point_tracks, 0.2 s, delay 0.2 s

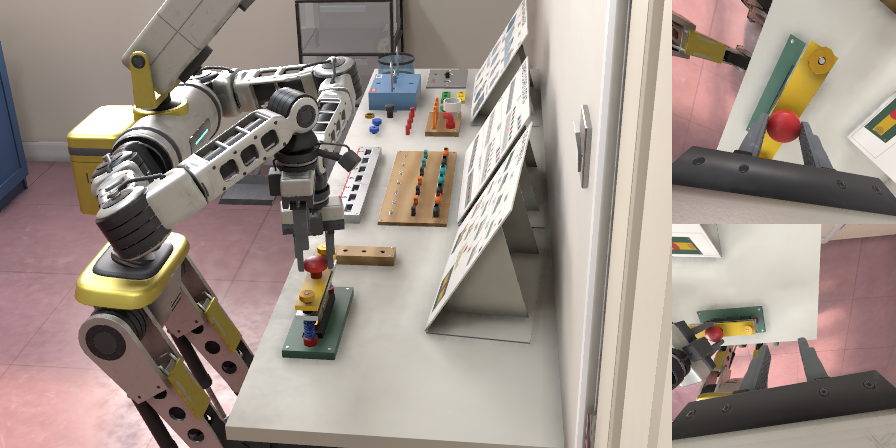R -53 18 1526, 5 89 45, -1 45 -89, 39. L -38 70 1767, 5 89 44, 99 -9 6, 43. Base. Camera 986, -5 -89 -45
0: (296.4, 164.6, 1.472)
1: (302.7, 226.0, 1.552)
2: (301.1, 243.0, 1.499)
10: (310.2, 202.3, 1.714)
11: (331.5, 259.8, 1.769)
12: (297.4, 263.0, 1.765)
base: (0.000, 0.000, 0.000)

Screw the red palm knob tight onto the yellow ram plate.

0: (296.6, 164.7, 1.472)
1: (302.8, 226.0, 1.552)
2: (301.2, 243.0, 1.499)
10: (310.1, 202.3, 1.714)
11: (323.7, 266.3, 1.749)
12: (305.5, 256.6, 1.786)
